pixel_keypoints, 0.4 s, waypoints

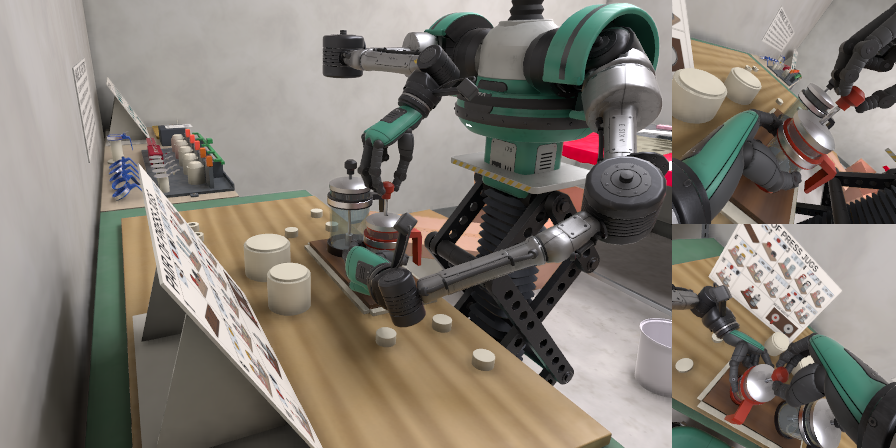R 91 -68 857, -1 93 36, -89 16 -44, 18, tips 15 31 124, 23 64 125, 6 63 125, -10 42 56, -22 42 51. L 87 55 897, 44 -8 89, 89 18 -42, 63, tips 15 -9 124, 24 -86 125, 6 -87 125, -11 -43 56, -22 -42 51. Base. Camera 466, 1 -93 -36

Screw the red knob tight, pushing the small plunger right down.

R553339499558439499542442501t500499500i500501500m500501500r500500499l500500500 L520557500563548504530537497t500493500i500504500m500505500r500500500l500500500 B500500500
